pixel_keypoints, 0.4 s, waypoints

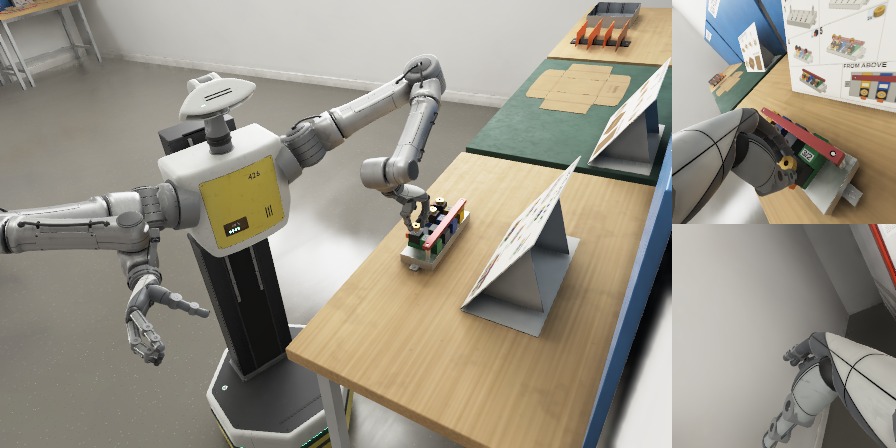R -279 189 892, 87 43 -24, -43 41 -80, 104, tips 9 -10 133, 25 112 135, 7 113 135, -11 113 131. L 227 1 1402, 10 81 58, -83 39 -40, 17, tips 16 -33 134, 25 -66 135, 6 -67 135, -11 -46 60. Base. Camera 935, -11 -81 -57

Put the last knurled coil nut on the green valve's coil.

R295608500 L578449504575505505581500501t497488497i500507497m500506497r500500500 B500500500
